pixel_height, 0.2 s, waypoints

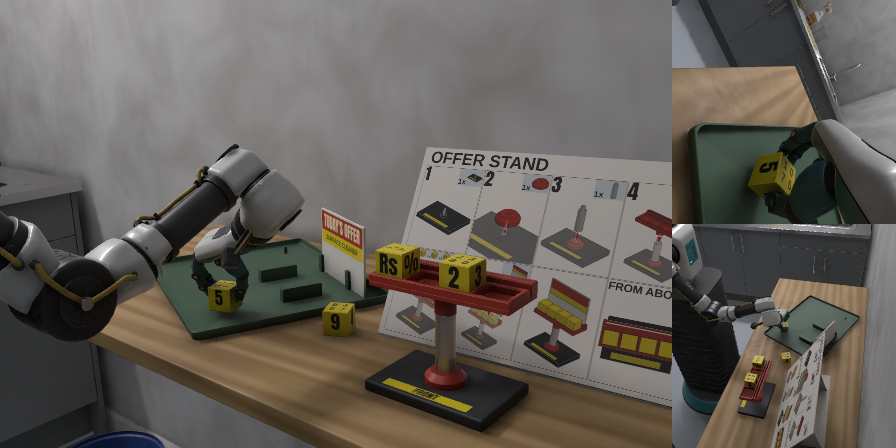R -197 377 1076, 1 90 43, -92 -16 36, 36, tips 15 21 124, 24 71 125, 6 72 125, -10 40 60, -21 40 54. Base. Camera 424, -1 25 97, 100 4 0

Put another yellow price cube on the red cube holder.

R234275075500516500485t501514497i499493498m500493498r500501497l500500498 B500500500
